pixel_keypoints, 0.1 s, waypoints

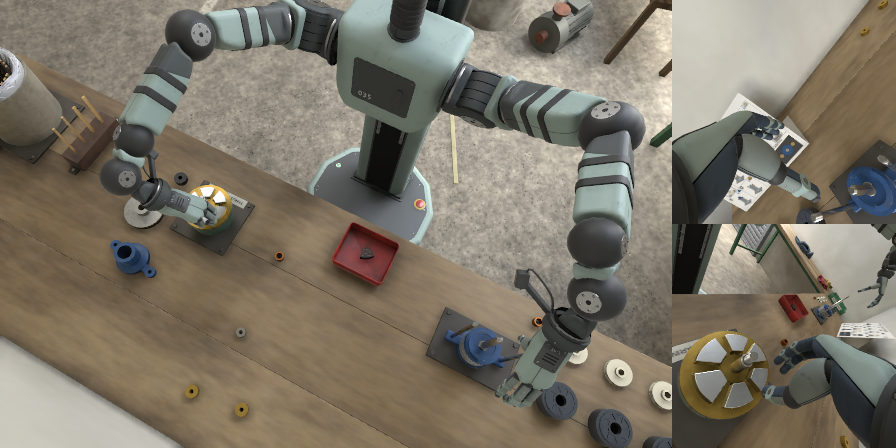R -296 -16 959, 0 35 94, 98 21 -8, 28, tips 12 17 105, 21 60 106, 5 56 105, -8 36 49. L 293 236 723, -2 38 92, 47 -81 34, 81, tips 13 10 103, 18 -89 104, 3 -89 105, -11 -90 102. Base. Camera 994, 3 -38 -92

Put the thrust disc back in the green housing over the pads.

R347453496356485496374490497t500502500i500499500m500502500r500499505 L709701500684670501664754500 B500500500
